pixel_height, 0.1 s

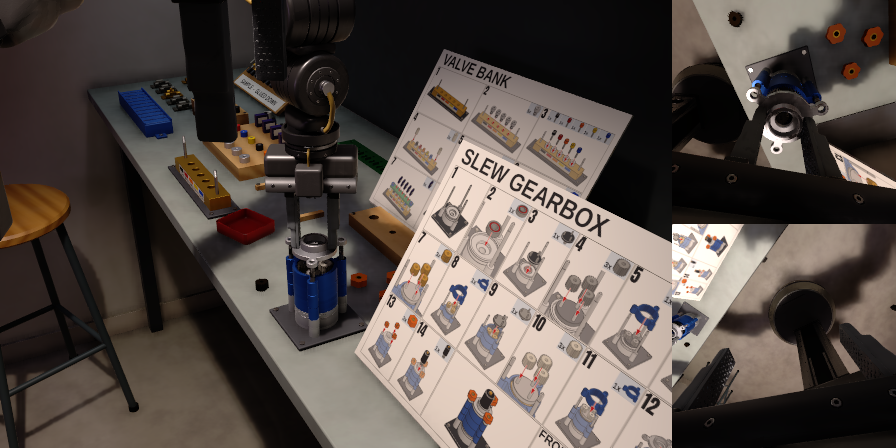R -56 123 424, 0 100 0, -16 0 -99, 110. L -34 435 810, 0 100 0, 100 0 -6, 36. Camera 567, -1 46 89, 100 1 0

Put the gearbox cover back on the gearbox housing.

R246085444 L313242124500500500496
